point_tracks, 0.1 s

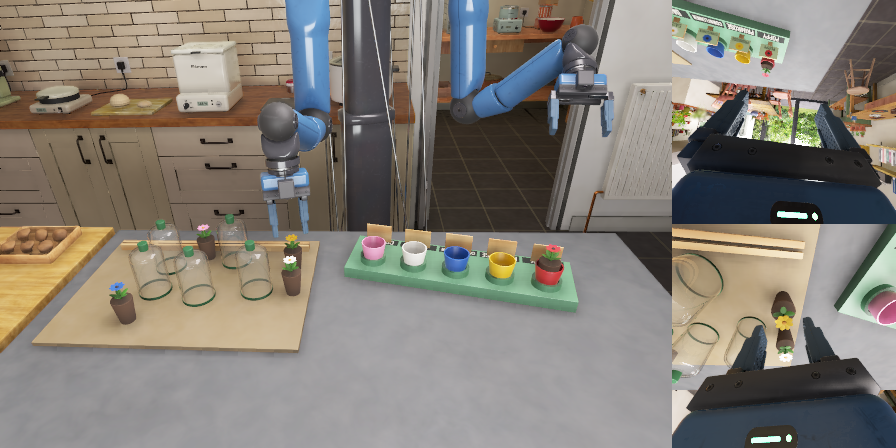R -98 9 961, 7 94 34, 98 -13 14, 52. L 525 -206 974, -15 95 -29, 97 9 -23, 94. Base. Camera 1487, -4 -87 -50
0: (282.9, 172.2, 0.920)
1: (272.1, 229.5, 0.956)
2: (305.8, 225.2, 0.966)
10: (578.7, 79.7, 1.008)
11: (608.2, 128.3, 0.961)
12: (550.3, 126.3, 0.987)
base: (0.000, 0.000, 0.000)

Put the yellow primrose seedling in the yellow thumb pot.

0: (283.5, 178.2, 0.927)
1: (273.5, 234.8, 0.963)
2: (305.6, 230.6, 0.972)
